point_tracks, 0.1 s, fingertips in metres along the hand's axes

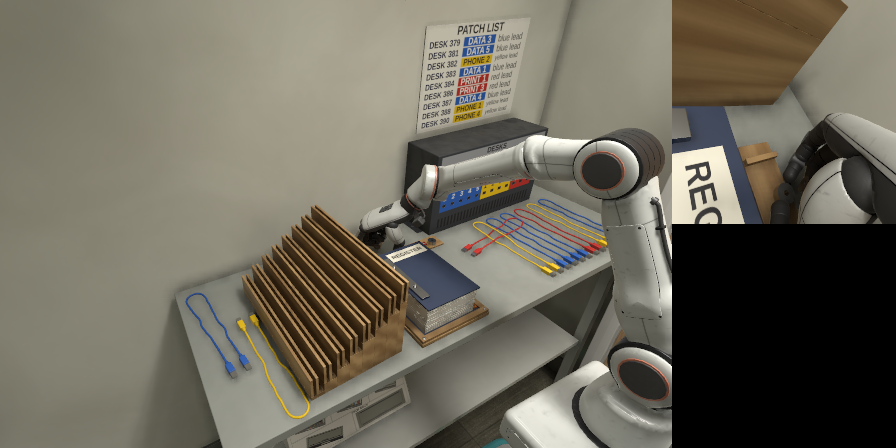R 122 102 1157, 2 85 53, -94 -17 31, 12, tips 24 43 155, 25 91 156, 9 62 105, -14 57 94, -30 55 85. Base. Camera 705, -1 -85 -53
0: (378.1, 223.2, 1.094)
1: (381.9, 259.1, 1.152)
2: (371.2, 256.9, 1.162)
3 thumb: (0.024, 0.043, 0.155)
4 index: (0.025, 0.091, 0.156)
5 middle: (0.009, 0.062, 0.105)
6 ring: (-0.014, 0.057, 0.094)
7 little: (-0.030, 0.055, 0.085)
base: (0.000, 0.000, 0.000)

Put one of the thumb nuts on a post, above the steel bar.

0: (378.2, 223.7, 1.095)
1: (381.3, 259.5, 1.153)
2: (372.2, 257.6, 1.162)
3 thumb: (0.024, 0.045, 0.155)
4 index: (0.025, 0.086, 0.157)
7 little: (-0.030, 0.056, 0.085)
